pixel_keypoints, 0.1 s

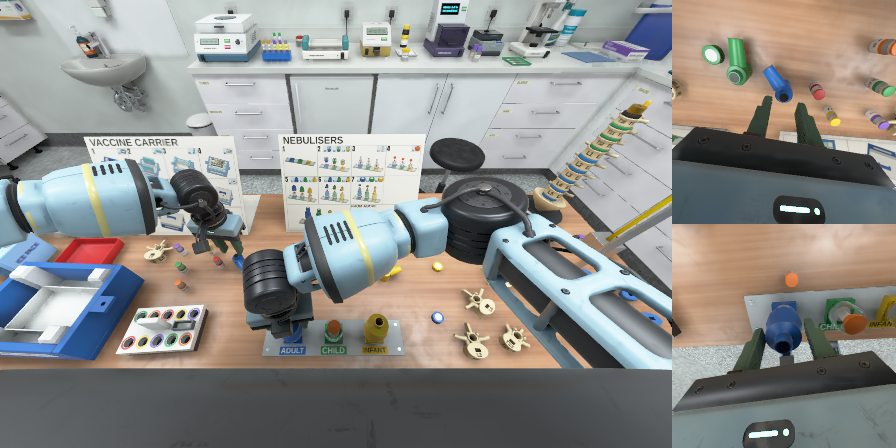R -100 216 481, -2 64 76, 99 -12 12, 54. L -284 67 610, 0 64 77, -99 -9 7, 33. Base. Head 0 50. Camera 592, 0 -64 -77

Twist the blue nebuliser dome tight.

R443618498437666477468634519 L377493500
